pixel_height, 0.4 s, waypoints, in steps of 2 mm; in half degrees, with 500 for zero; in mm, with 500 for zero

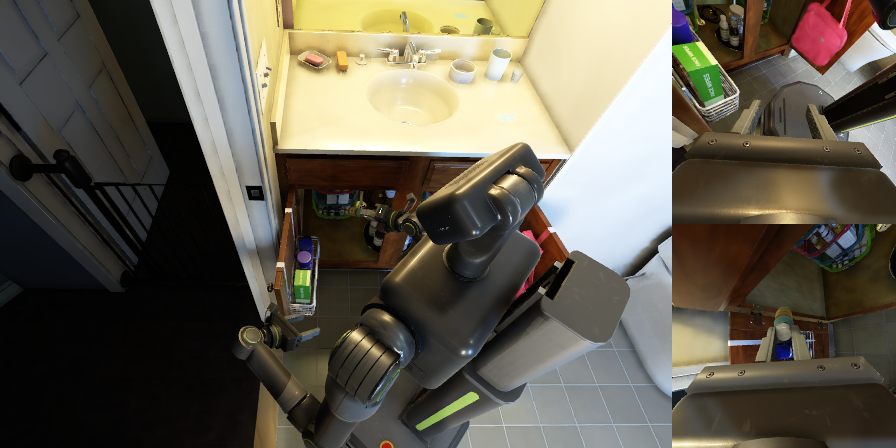R 141 972 749, -64 53 56, 65 76 2, 21. L -45 1054 391, 71 54 44, 65 -29 -70, 65. Camera 1664, 3 81 59, 100 -4 0

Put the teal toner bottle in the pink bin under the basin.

R363230296500500500494 L307334255500500500500
